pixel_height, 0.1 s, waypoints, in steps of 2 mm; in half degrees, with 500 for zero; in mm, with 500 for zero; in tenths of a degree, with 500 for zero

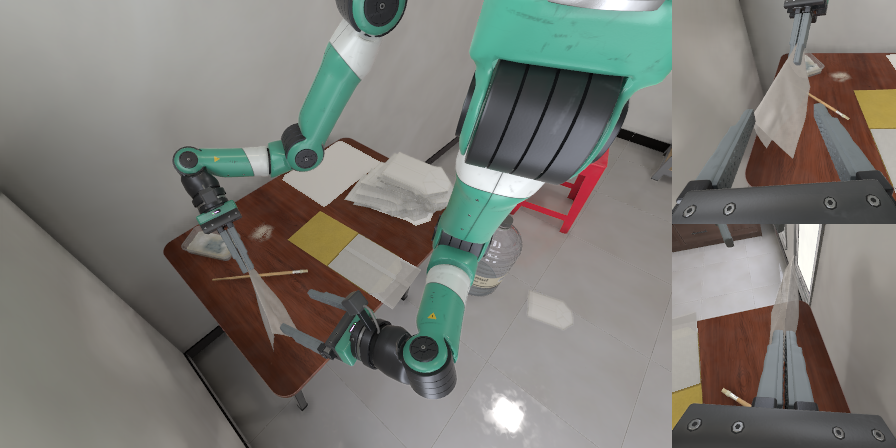R -203 555 372, 45 62 -64, -86 13 -49, 2. L -73 526 252, -75 42 51, 56 0 83, 69. Base. Camera 1456, -2 75 66, 100 2 0

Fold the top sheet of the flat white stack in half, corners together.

R255268451503513492499 L304312466498499497500 B500500500
